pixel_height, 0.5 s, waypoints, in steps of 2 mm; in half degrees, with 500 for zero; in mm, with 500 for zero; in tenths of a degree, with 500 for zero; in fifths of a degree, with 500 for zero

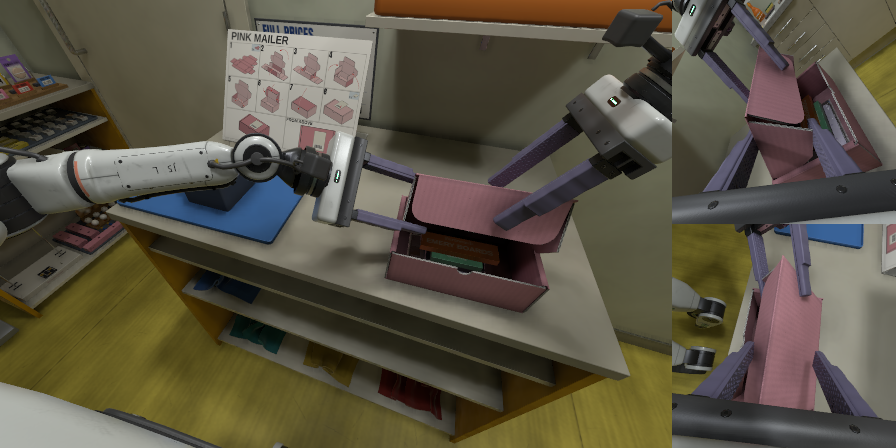R 246 257 309, -45 88 14, 29 0 96, 84. L 136 289 331, 93 36 3, -22 62 -75, 67. Base. Head 16 45. Camera 1218, 0 71 71, 100 0 0

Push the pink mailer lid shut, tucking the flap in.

R500210475480500506494 L418211460510501498513 E499500
